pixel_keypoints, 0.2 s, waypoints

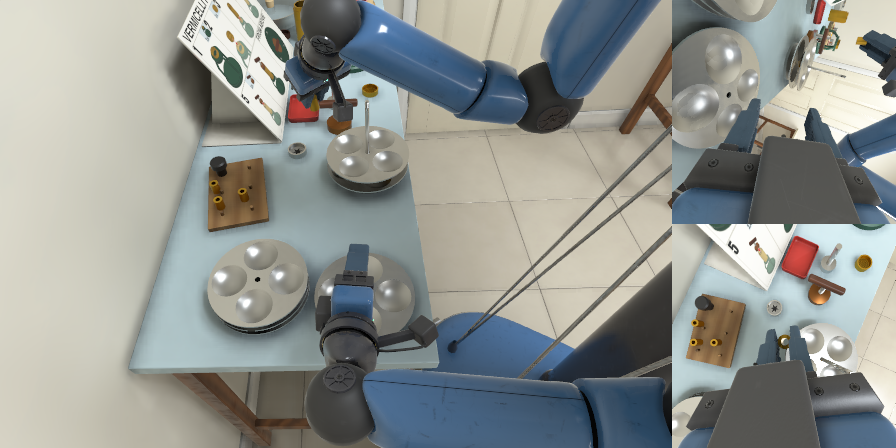R -44 -230 720, -17 11 98, 83 -52 20, 17. L 33 69 596, 12 -49 86, -1 -87 -49, 59. Base. Camera 1442, -6 -61 -79

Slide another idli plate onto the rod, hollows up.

R511239464495293475505287469 L505715444518585462516653457 B500500500
